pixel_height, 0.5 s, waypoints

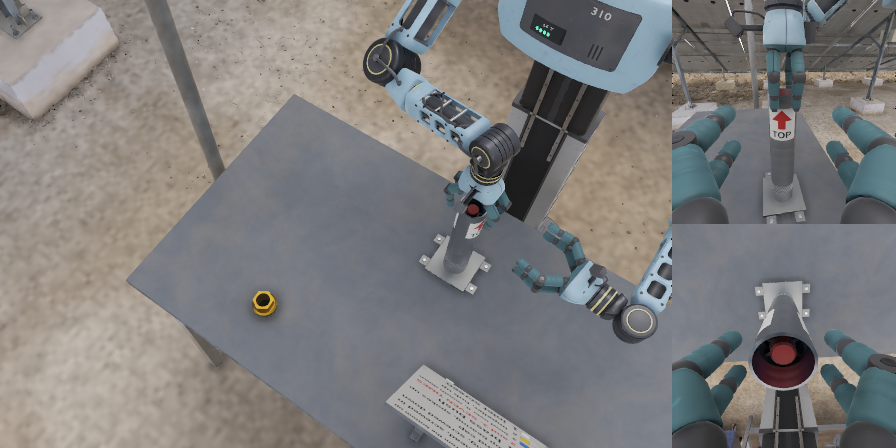R 249 1181 635, -1 100 0, -79 0 62, 72, tips 18 -45 131, 19 44 131, -19 44 131, -19 -45 131. L 362 1172 531, -72 0 69, 69 0 72, 85, tips 18 50 131, 19 -51 131, -19 -51 131, -19 50 131. Base. Camera 1477, -3 89 45, 100 3 0

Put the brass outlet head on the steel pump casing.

R473205301500498500501t500500500i500501500m500501500r500500500 L536249305500499500501t500500500i500500500m500499501r500500500 B500500500
